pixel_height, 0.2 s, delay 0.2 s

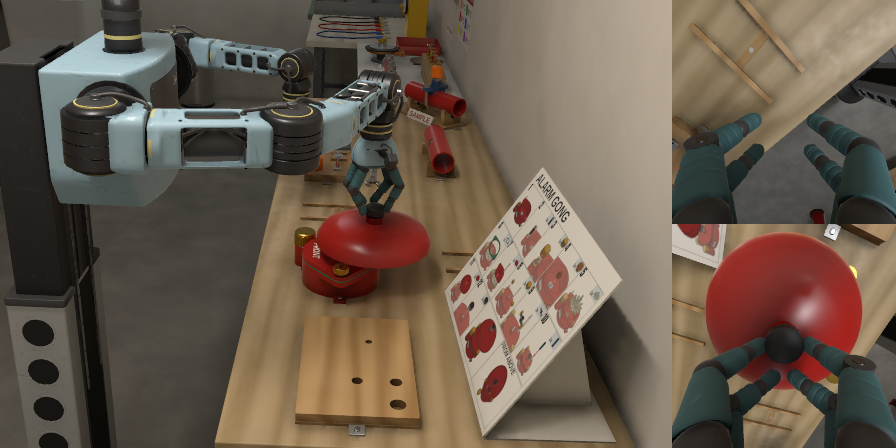R 90 576 1365, 0 100 0, -95 0 -33, 31, tips 18 -23 131, 19 24 132, -19 11 128, -19 -11 128. L -72 613 1696, 0 100 0, -71 0 -70, 44, tips 18 30 131, 19 -30 131, -19 -29 131, -19 30 131. Base. Camera 733, 2 41 91, 100 -4 0

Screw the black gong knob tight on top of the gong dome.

R375202158500551500483t501525490i500462481m500478488r500522488 L294159121500500500499t500501500i500500500m500500500r500500500 B500500500
